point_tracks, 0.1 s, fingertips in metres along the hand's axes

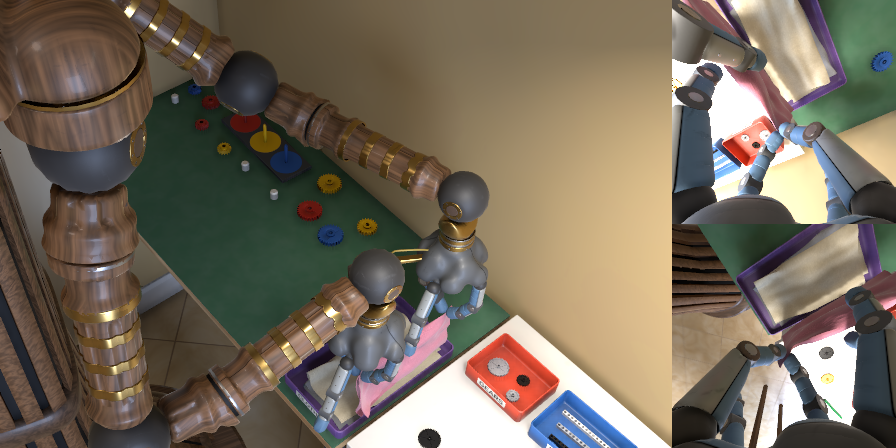R 43 252 1554, -6 62 78, 83 47 -31, 0, tips 0 -9 177, 115 0 177, 1 10 177, -123 0 175. L 197 151 1651, -2 69 72, -80 -44 40, 0, tips 0 4 177, 115 0 177, 0 -15 177, -116 0 177. Base. Camera 2297, 3 -66 -75
0: (366.2, 333.4, 1.460)
1: (355.1, 367.2, 1.557)
2: (364.9, 373.3, 1.551)
3 thumb: (0.000, -0.009, 0.177)
4 index: (0.115, 0.000, 0.177)
5 middle: (0.001, 0.010, 0.177)
6 ring: (-0.123, 0.000, 0.175)
10: (451.0, 262.5, 1.564)
11: (438.9, 303.3, 1.655)
12: (448.2, 308.5, 1.647)
13 thumb: (0.000, 0.004, 0.177)
14 index: (0.115, 0.000, 0.177)
15 middle: (0.000, -0.015, 0.177)
16 ring: (-0.116, 0.000, 0.177)
base: (0.000, 0.000, 0.000)

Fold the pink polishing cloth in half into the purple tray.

0: (364.8, 336.5, 1.469)
1: (353.9, 369.9, 1.566)
2: (363.6, 375.9, 1.560)
3 thumb: (0.000, 0.000, 0.172)
5 middle: (0.000, -0.004, 0.168)
6 ring: (-0.129, 0.000, 0.170)
10: (449.3, 265.6, 1.572)
11: (437.3, 306.0, 1.663)
12: (446.6, 311.2, 1.655)
13 thumb: (0.000, -0.007, 0.171)
15 middle: (0.000, 0.001, 0.168)
16 ring: (-0.115, 0.000, 0.177)
